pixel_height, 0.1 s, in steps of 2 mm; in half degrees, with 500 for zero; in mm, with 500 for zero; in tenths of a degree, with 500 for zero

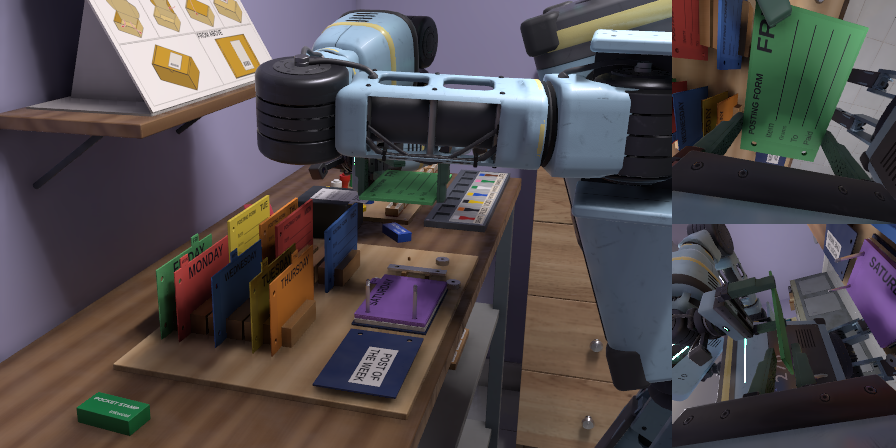R 94 308 1213, 39 0 -92, 0 100 0, 22. L 93 303 1091, 0 100 0, 95 0 -30, 104. Base. Camera 1357, 0 31 95, 100 0 0

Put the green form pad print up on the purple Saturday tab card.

R390168525501499501500 L401193524500500500490
